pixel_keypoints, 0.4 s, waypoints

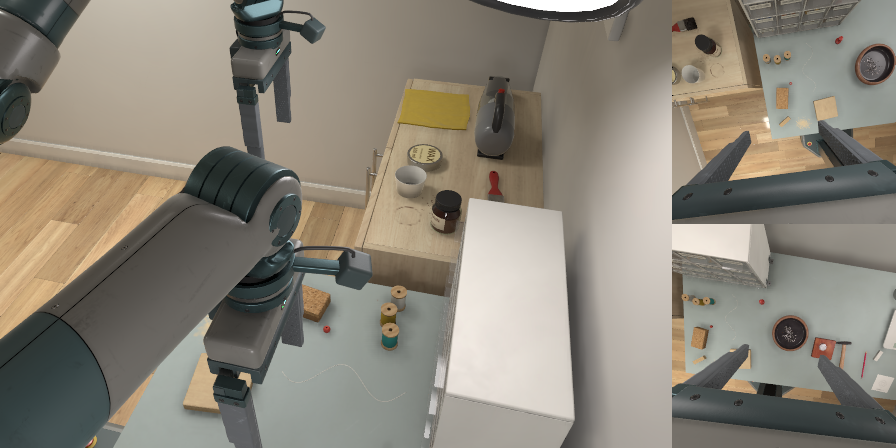R -67 174 600, 1 73 68, -24 66 -71, 128. L -106 -143 932, 1 73 68, -24 66 -71, 124. Camera 726, -1 -73 -68

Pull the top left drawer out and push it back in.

R424638500 L461305527465433530485370510
